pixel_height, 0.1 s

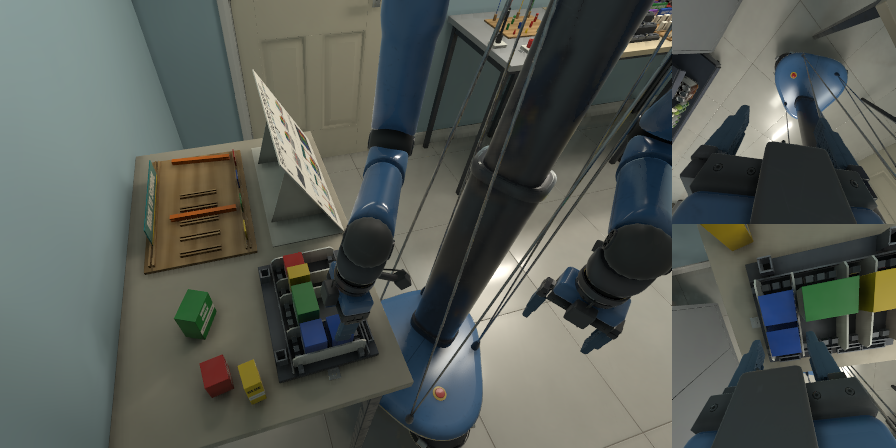R 22 650 326, -17 98 -5, -28 0 96, 61. L 416 609 295, 0 100 0, -76 0 65, 94. Base. Camera 762, 2 76 66, 100 -3 0

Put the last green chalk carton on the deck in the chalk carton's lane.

R327312126501504501500 L557325153 B500500500
